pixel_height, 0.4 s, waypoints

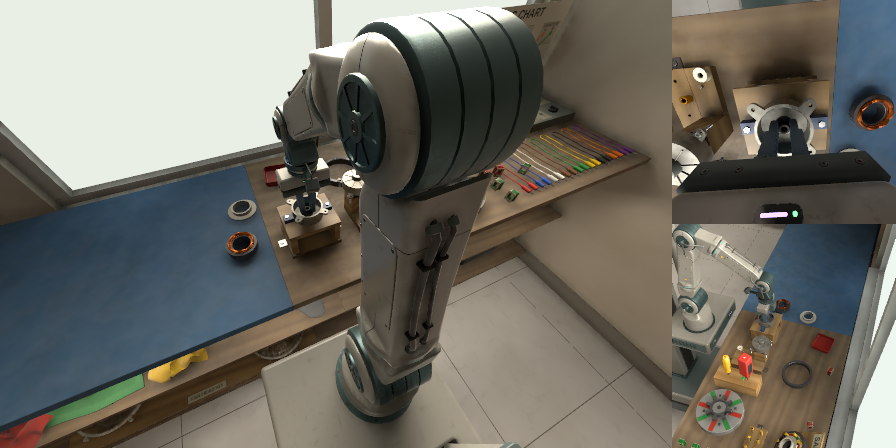R -72 466 447, 1 100 0, -91 0 -41, 15. Camera 576, 0 76 65, 100 0 0

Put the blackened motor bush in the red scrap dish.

R306206112500493500485
